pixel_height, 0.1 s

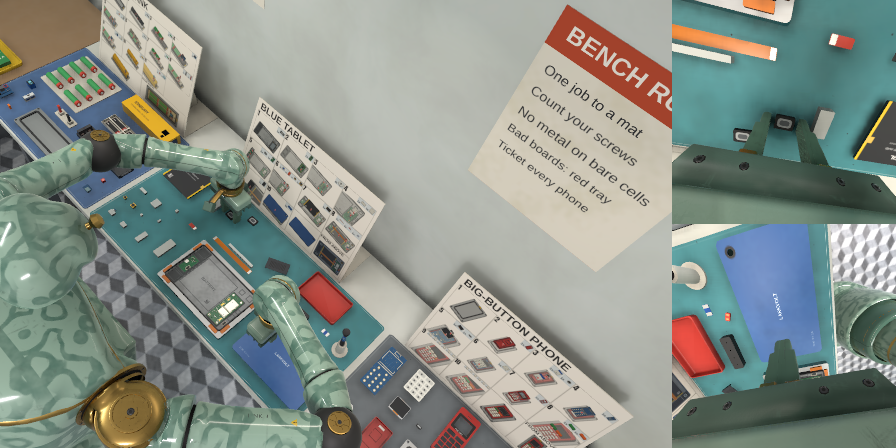R 34 1196 445, 0 100 0, -69 0 -72, 0. L -94 1270 814, 0 100 0, -70 0 71, 36. Base. Camera 1282, 13 84 53, 99 -15 0

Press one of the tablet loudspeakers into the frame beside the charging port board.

R270335086 L230212013 B500500500
